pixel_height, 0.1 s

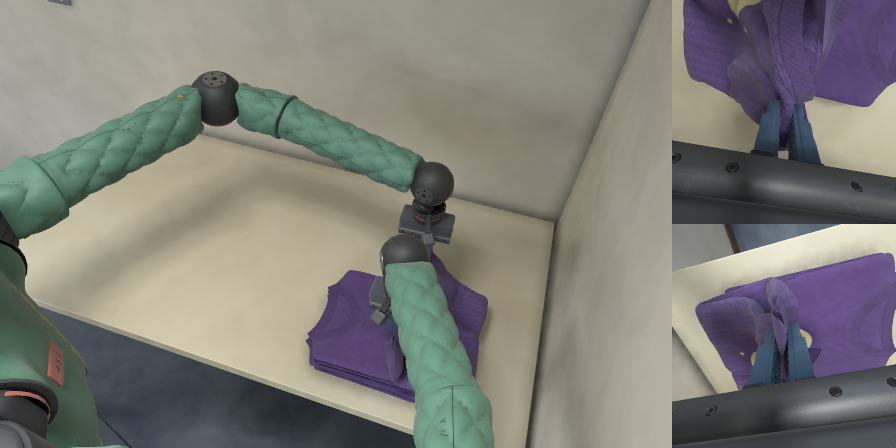R 151 980 687, 5 100 -1, -94 5 34, 9. L 222 979 889, 4 100 -1, -94 4 34, 10. Base. Camera 1192, 2 71 71, 100 -3 0

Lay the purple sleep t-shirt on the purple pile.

R390329201500500499496 L416255201500500499496 B500500500
